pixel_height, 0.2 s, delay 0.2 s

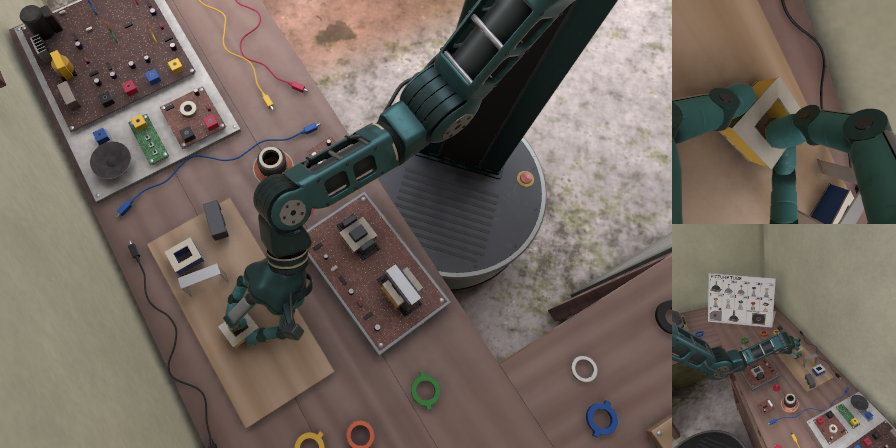R -161 880 118, -61 63 -48, -78 -39 48, 25, tips 0 -30 152, -3 -2 136, -25 14 151. Base. Camera 933, 0 95 31, 100 0 0

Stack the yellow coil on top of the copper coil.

R268295083500502500486t500518494i509505508m522488490 B500500500
